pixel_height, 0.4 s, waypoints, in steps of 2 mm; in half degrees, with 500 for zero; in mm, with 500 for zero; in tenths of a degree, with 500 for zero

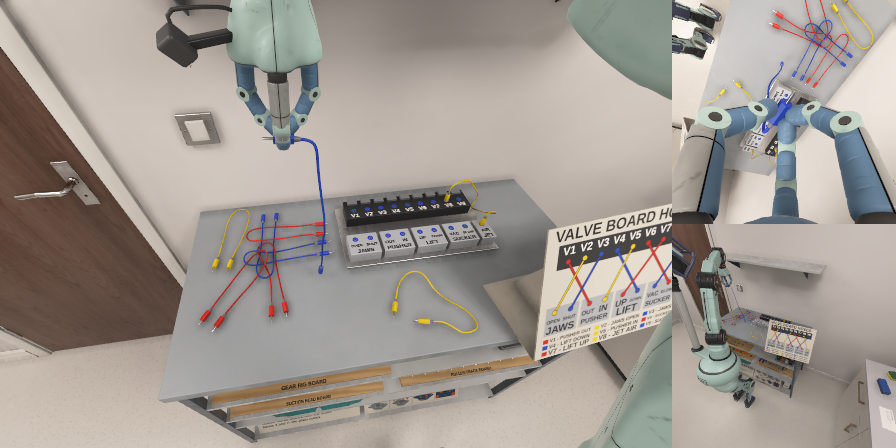R -66 187 329, -8 99 11, -14 -12 98, 6, tips 0 -15 146, 6 7 143, -6 7 143. Base. Camera 1523, 0 74 68, 100 0 0

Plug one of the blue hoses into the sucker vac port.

R282130668500500500494t500515492i488489491m512490491 B500500500
